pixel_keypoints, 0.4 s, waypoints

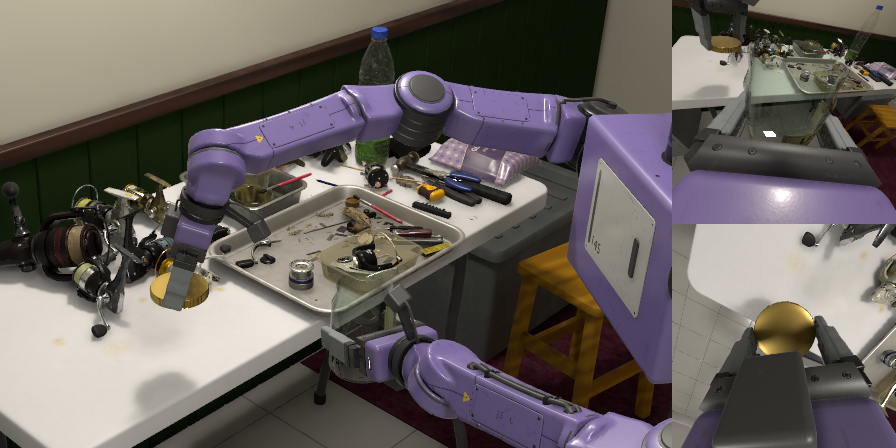R -228 87 1628, -31 83 46, 5 -47 88, 83. L 33 144 1520, -48 -20 85, 87 -19 45, 88. Camera 998, 4 -88 -47

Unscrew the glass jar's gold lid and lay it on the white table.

R365592535339714537349662530 L570696500554644498493668501
